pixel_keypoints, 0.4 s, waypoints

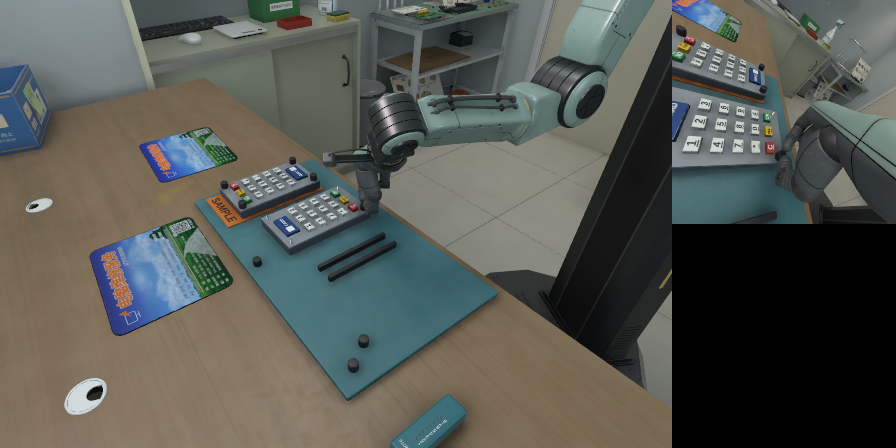R 61 -37 822, 2 78 62, -8 -62 78, 0, tips 19 42 129, 24 69 130, 8 54 76, -14 52 68. Base. Camera 522, -2 -78 -62

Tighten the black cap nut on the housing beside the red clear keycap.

R530392500529477497528466503t500499500i500501500m500500500r500500500 B500500499
